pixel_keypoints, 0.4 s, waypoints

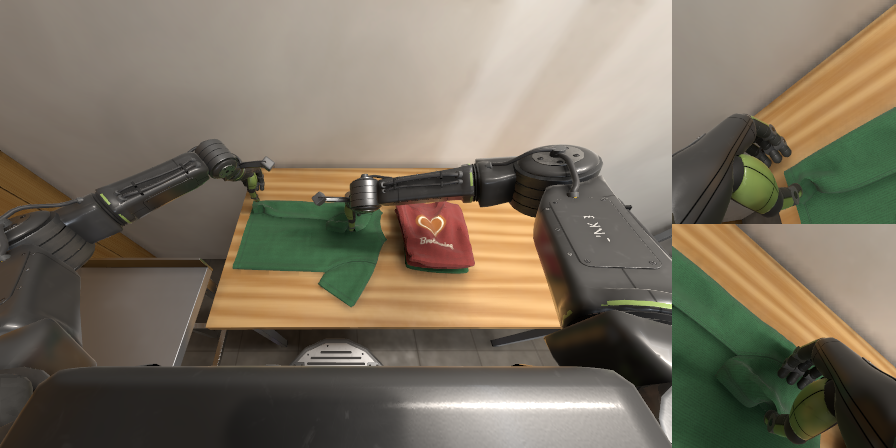R 45 -11 692, -1 66 75, -1 -75 66, 41, tips 15 19 124, 21 75 125, 4 75 125, -13 76 122, -27 78 109. L -242 -98 699, 0 63 78, 1 78 -63, 34, tips 15 -22 124, 21 -71 125, 4 -71 125, -12 -72 122, -27 -73 109. Base. Head 0 55. Camera 599, 0 -57 -82

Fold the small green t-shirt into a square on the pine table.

R516449504514505503513483503t500500500i500500500m500500500r500499500l499500500 L410403498420463494424442503t500500500i500500501m500500500r500500500l500500500 B500500500
